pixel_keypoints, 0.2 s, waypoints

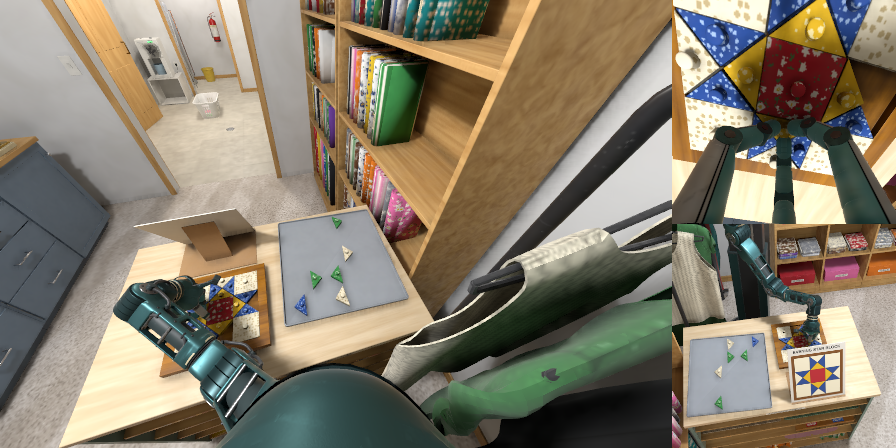R -421 274 696, 0 69 73, 0 73 -69, 10, tips 0 -13 152, 12 7 152, -11 7 152. Base. Camera 1571, 0 -69 -72

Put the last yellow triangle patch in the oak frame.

R345604498368621503362639494t500498500i501500500m499500500 B500500500
